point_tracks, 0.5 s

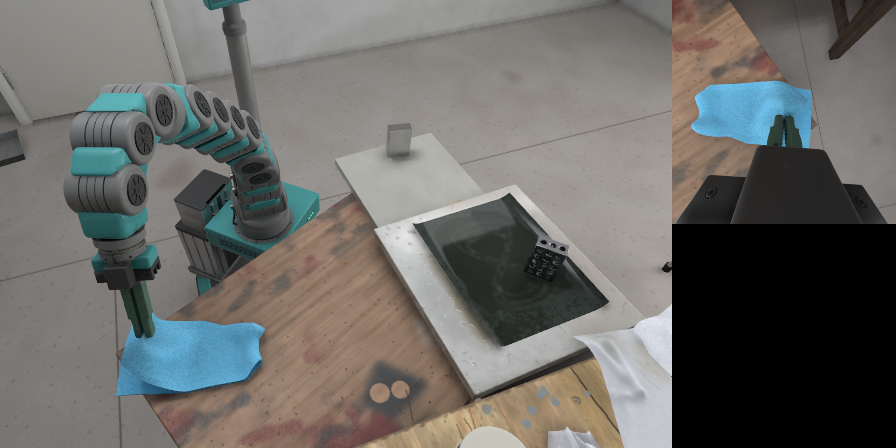R -300 164 733, 4 90 43, -100 5 -2, 4. Camera 1508, -1 -67 -74
0: (125.8, 261.2, 0.682)
1: (150.9, 327.4, 0.733)
2: (135.8, 328.2, 0.733)

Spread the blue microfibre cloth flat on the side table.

0: (153.0, 234.7, 0.669)
1: (168.1, 310.1, 0.706)
2: (154.3, 310.4, 0.704)
